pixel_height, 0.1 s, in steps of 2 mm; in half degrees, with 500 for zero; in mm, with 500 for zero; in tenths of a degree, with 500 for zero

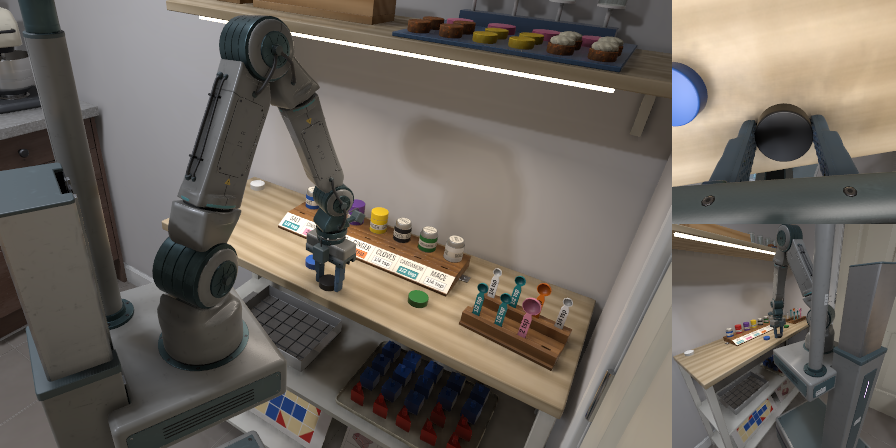R 23 692 915, 1 100 0, 77 -1 -64, 46. Base. Camera 1544, 3 50 86, 100 -6 0

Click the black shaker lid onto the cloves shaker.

R328280426500500500490 B500500500
